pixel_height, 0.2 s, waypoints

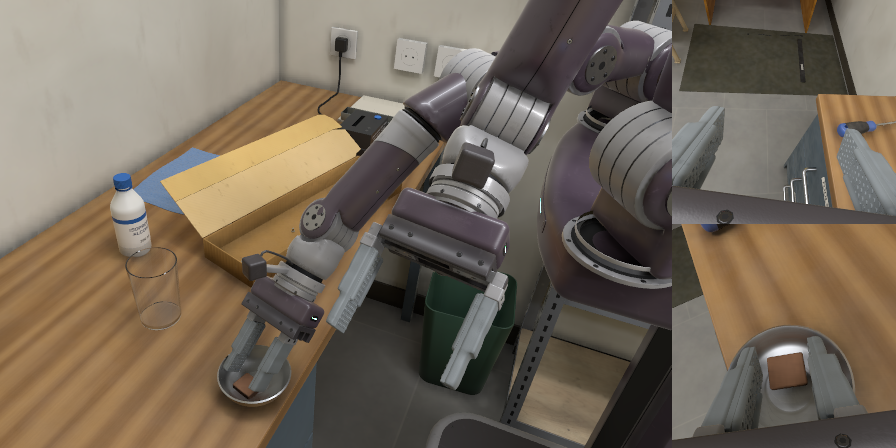R -86 576 476, -45 70 -55, -78 0 63, 39. L 66 324 303, -43 61 -66, -84 0 54, 93. Camera 615, 3 57 82, 100 -6 0

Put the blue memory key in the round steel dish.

R252350066500500500500 L394341292
